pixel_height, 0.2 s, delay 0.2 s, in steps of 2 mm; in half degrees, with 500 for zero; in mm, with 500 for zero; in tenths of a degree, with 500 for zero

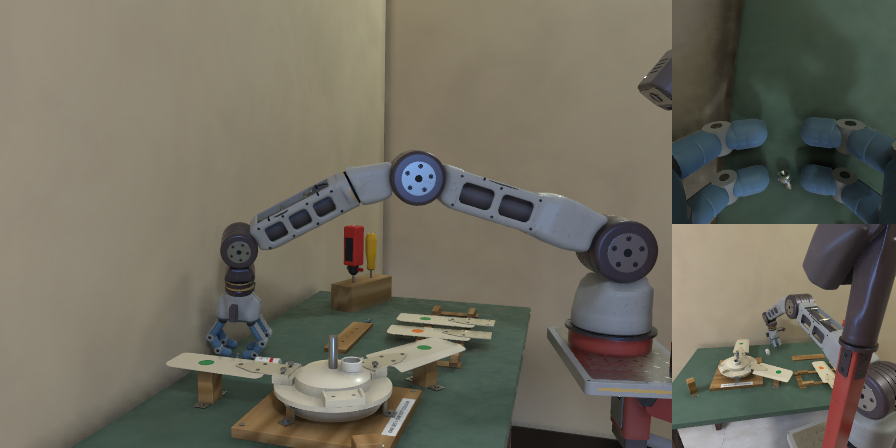R -205 461 1388, -5 97 22, 99 8 -13, 21, tips 18 -18 131, 18 19 131, -18 19 130, -18 -19 131. Base. Camera 1264, 0 13 99, 100 0 0

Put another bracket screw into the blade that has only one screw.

R238354400500500499496t500503500i500496500m500498501r500504500 B500500500
